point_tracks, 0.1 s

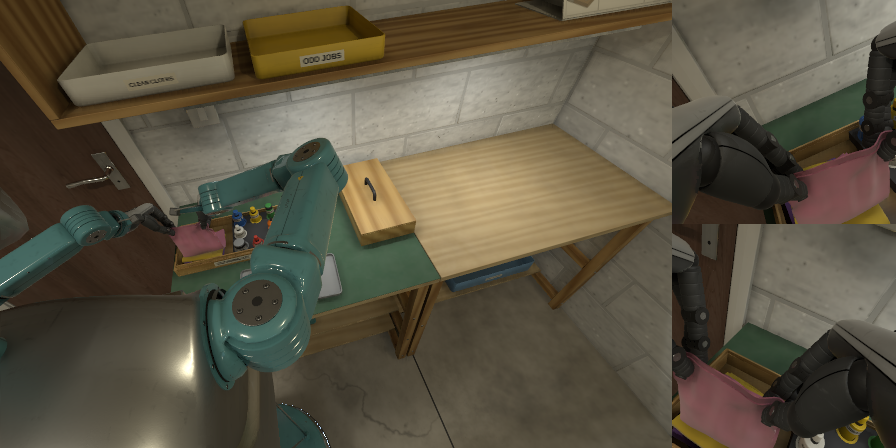R -388 -4 887, -35 68 64, -28 -73 63, 0, tips 14 37 125, 21 49 125, 2 48 126. L -475 15 872, 43 49 76, 28 73 -63, 0, tips 15 -38 126, 20 -51 126, 6 -50 127. Base. Camera 1609, -6 -66 -75
0: (205.3, 190.9, 0.810)
1: (202.2, 224.2, 0.881)
2: (202.2, 219.2, 0.893)
3: (0.014, 0.037, 0.125)
4: (0.021, 0.049, 0.125)
5: (0.002, 0.048, 0.126)
10: (130.0, 206.1, 0.781)
11: (169.3, 230.8, 0.865)
12: (169.7, 225.7, 0.878)
13: (0.015, -0.038, 0.126)
14: (0.020, -0.051, 0.126)
15: (0.006, -0.050, 0.127)
base: (0.000, 0.000, 0.000)

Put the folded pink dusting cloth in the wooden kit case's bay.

0: (206.8, 194.7, 0.813)
1: (203.6, 228.1, 0.882)
2: (203.6, 223.2, 0.895)
3: (0.018, 0.064, 0.114)
4: (0.019, 0.032, 0.117)
5: (0.005, 0.040, 0.121)
10: (131.4, 210.0, 0.783)
11: (170.3, 234.7, 0.866)
12: (170.8, 229.6, 0.879)
13: (0.018, -0.067, 0.114)
14: (0.020, -0.034, 0.118)
15: (0.005, -0.038, 0.120)
